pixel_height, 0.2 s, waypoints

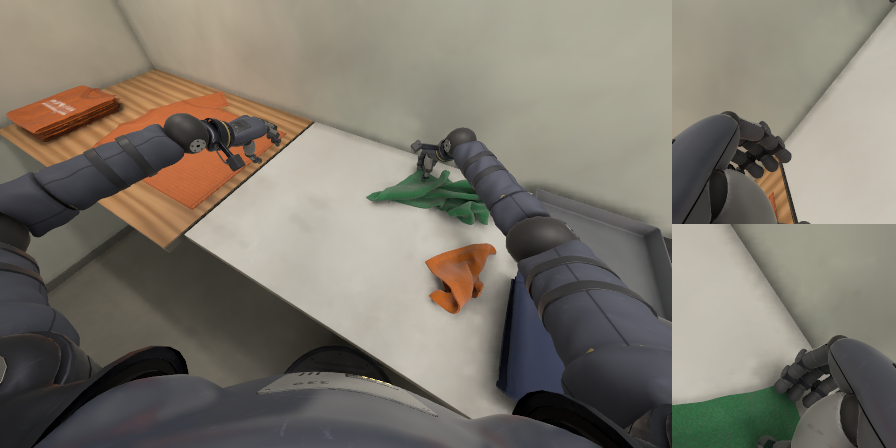R 308 541 614, 0 100 1, 2 -1 100, 40, tips 15 19 124, 21 74 126, 4 75 126, -13 75 121, -28 77 109. L -194 393 537, 8 91 42, -65 36 -67, 55, tips 15 -12 124, 21 -81 125, 4 -82 125, -13 -82 121, -27 -84 110. Base. Head 6 54. Camera 564, 0 81 58, 100 0 0

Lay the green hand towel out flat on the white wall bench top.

R421172021500499500501t500500500i500500500m500500500r500501500l500500500 L266150171499500500501t500500500i500500500m500500500r500500500l500500500 B500500500
